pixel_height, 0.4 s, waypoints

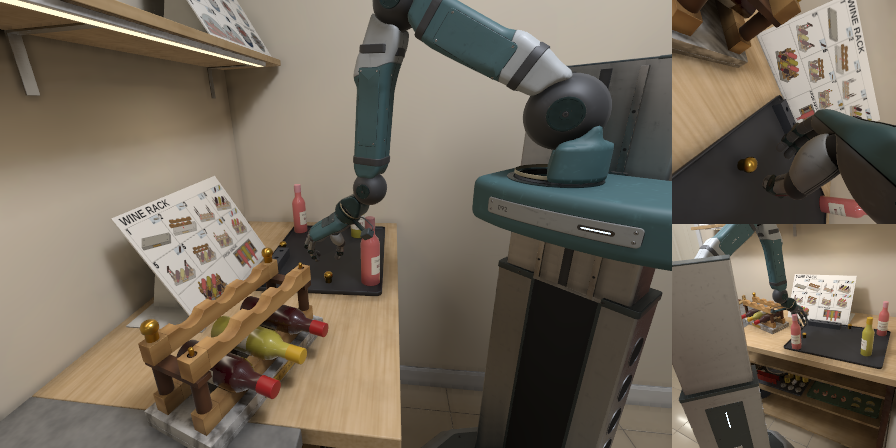R -40 377 810, 3 92 39, -100 0 7, 37, tips 15 21 124, 21 73 126, 4 73 125. Base. Camera 462, -1 34 94, 100 4 0

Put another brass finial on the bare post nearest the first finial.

R327273030500500500501t500500500i501500500m500501500 B500500500
